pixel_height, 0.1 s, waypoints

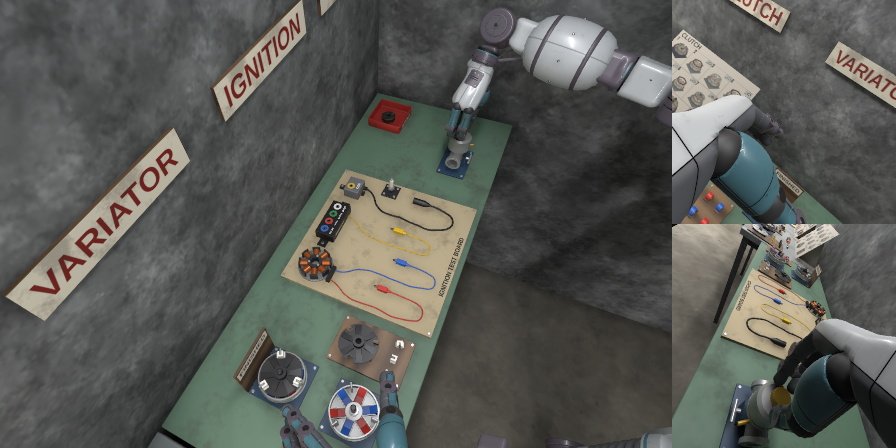R 295 789 873, -3 100 0, -65 -2 -76, 26, tips 21 35 154, 34 82 155, 9 81 155. L -33 606 138, -31 47 83, 94 3 34, 119, tips 21 13 152, 30 -130 154, 6 -130 154. Base. Camera 921, -5 81 58, 100 7 0

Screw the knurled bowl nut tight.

R462127133500466500492t500502500i500495500m500495500 L340400315500500500500 B500500500
